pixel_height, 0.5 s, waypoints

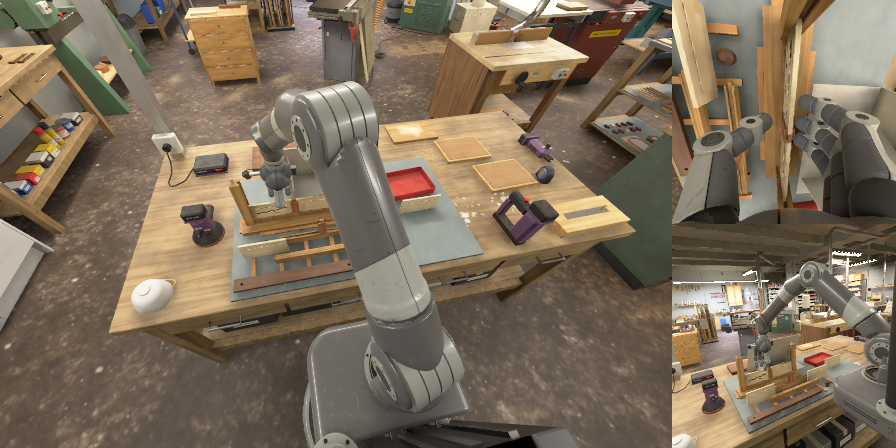R -204 681 628, -9 99 9, -20 -10 98, 30, tips 0 -28 176, 30 27 178, 0 26 178, -30 26 178. Base. Head -11 53. Camera 847, 0 80 60, 100 0 0

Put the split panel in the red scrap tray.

R273195162501500501501t500498500i500500500m500501500r500500500 B500500499
